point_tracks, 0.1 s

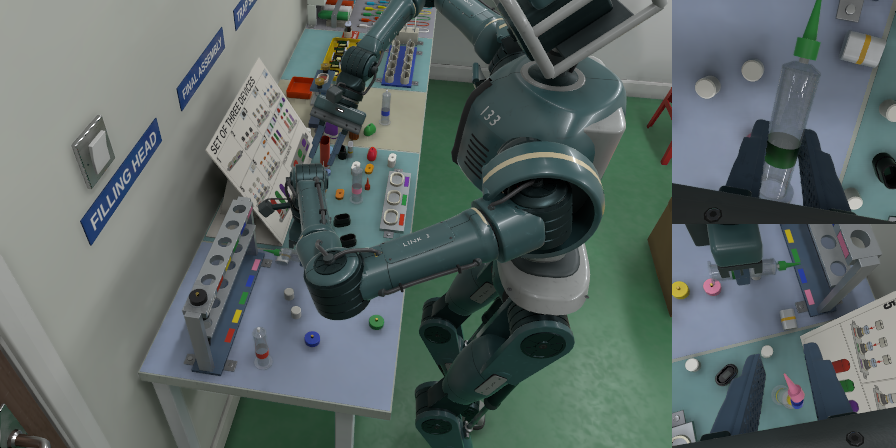R -30 -147 1254, -37 90 21, -93 -38 -1, 32. L -61 68 1228, -5 72 69, 24 -66 71, 25. Base. Camera 991, 0 -73 -69
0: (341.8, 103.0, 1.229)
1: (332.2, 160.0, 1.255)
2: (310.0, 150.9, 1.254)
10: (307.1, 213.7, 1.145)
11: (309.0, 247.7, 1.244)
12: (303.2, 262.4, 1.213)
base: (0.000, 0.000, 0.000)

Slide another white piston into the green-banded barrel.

0: (341.2, 83.7, 1.220)
1: (332.9, 140.8, 1.214)
2: (310.0, 132.8, 1.221)
10: (313.3, 195.3, 1.116)
11: (314.2, 232.9, 1.212)
12: (305.1, 243.0, 1.190)
